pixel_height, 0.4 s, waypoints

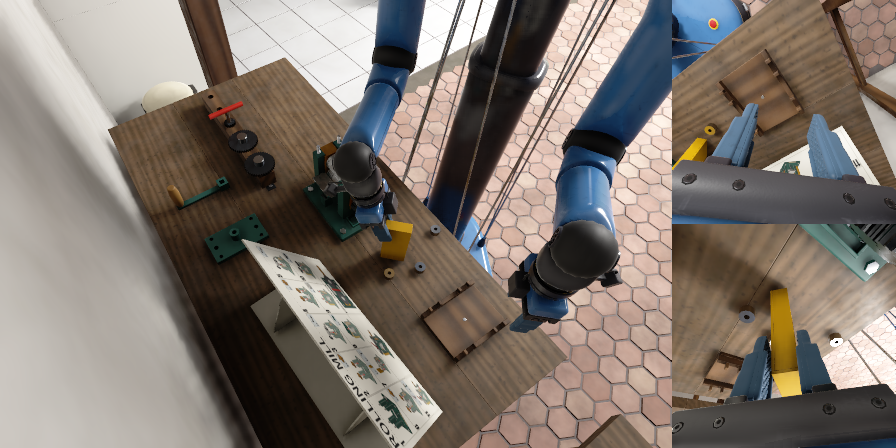R 99 770 464, 33 94 -7, 21 0 98, 28. L 313 689 249, 0 100 0, -17 -1 -99, 53. Base. Camera 880, -1 85 53, 100 1 0

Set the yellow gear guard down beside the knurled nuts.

R385229110500500500520 L518309191 B500500500
